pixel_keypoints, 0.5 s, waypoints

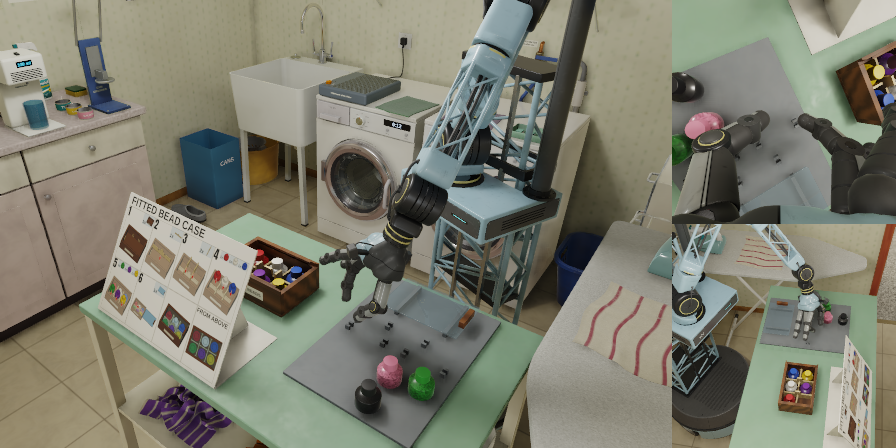R 40 171 1149, -45 79 42, -39 -60 70, 38, tips 0 -32 176, 30 124 157, 0 30 179, -30 123 159. Camera 1670, 1 -86 -51

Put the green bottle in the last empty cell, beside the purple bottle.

R632626396604708397589674401t500500500m500500500r500502498
